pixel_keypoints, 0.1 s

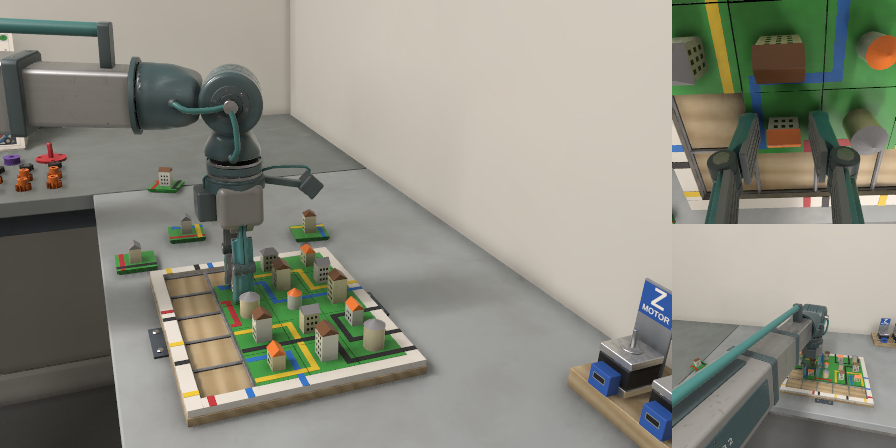R -121 72 795, -2 92 38, 36 36 -86, 37. Base. Camera 404, 2 -93 -38

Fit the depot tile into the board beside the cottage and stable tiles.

R399444498 B500500500
